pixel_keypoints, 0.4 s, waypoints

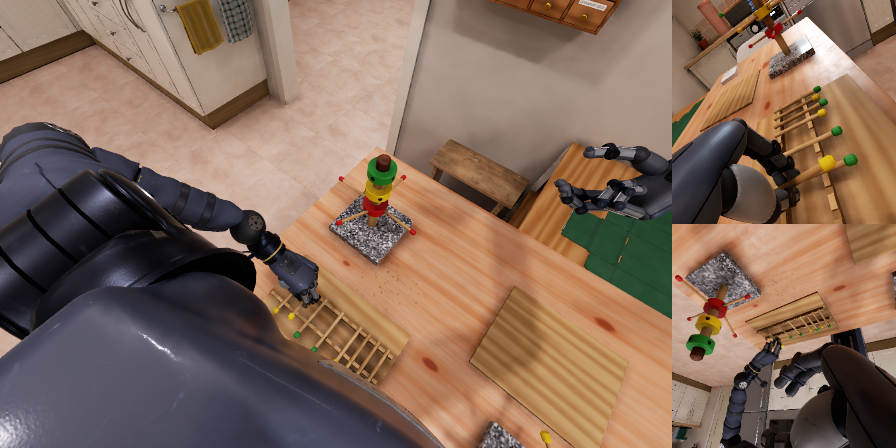R 358 -77 427, -96 -27 8, -15 74 66, 42, tips 15 18 125, 24 76 126, 7 75 125, -9 40 66, -21 39 59. L -76 179 695, 14 67 73, -84 -31 44, 3, tips 15 -37 124, 24 -55 126, 7 -56 125, -10 -42 56, -22 -42 51. Base. Head 38 59. Camera 762, 0 -51 -86

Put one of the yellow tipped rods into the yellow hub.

R827452499t500499499i500501500r500500500l500500500 L460518518466578484472579493t501489497i499507497m499506497r500501500l501501500 B500500500
